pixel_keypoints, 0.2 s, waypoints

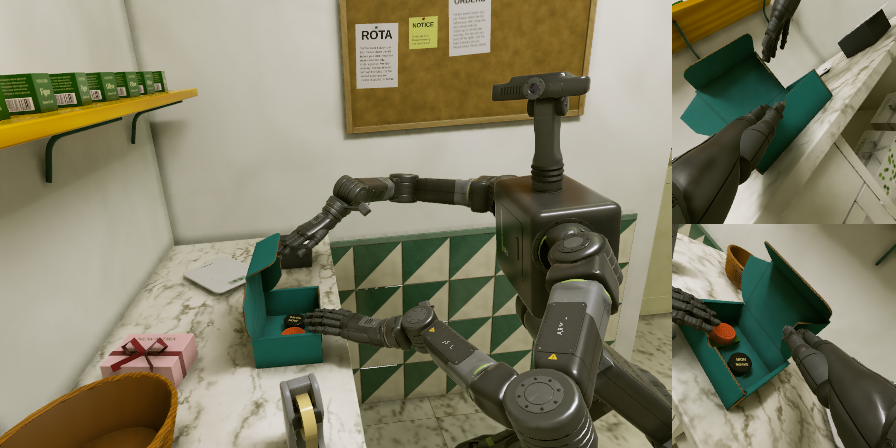R -69 106 1143, -13 97 21, -84 0 -54, 30, tips 55 104 74, 27 143 97, 4 153 102, -18 144 98, -39 119 90. L 18 282 993, -41 74 53, 77 59 -22, 30, tips 56 -104 74, 27 -145 95, 5 -154 102, -18 -145 98, -40 -124 84. Base. Camera 608, -7 -94 -34

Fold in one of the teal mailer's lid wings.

R471499474472566474458568477t501500500i502500499m500500500r500500500l499504495 L529639503513698503501683500t500500500i501512512m500500500r500500500l500504504 B500500500
